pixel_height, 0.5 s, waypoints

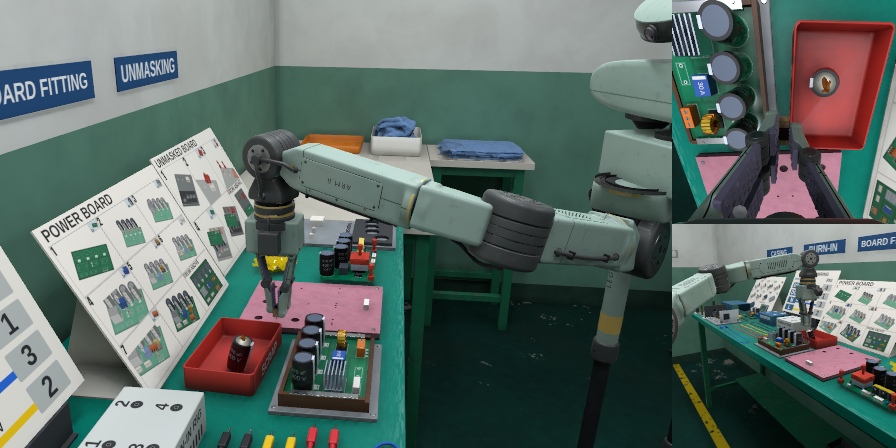R -89 433 885, 1 100 0, -99 1 16, 9. Base. Camera 543, 0 32 95, 100 -1 0

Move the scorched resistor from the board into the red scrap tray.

R250323055499502502491
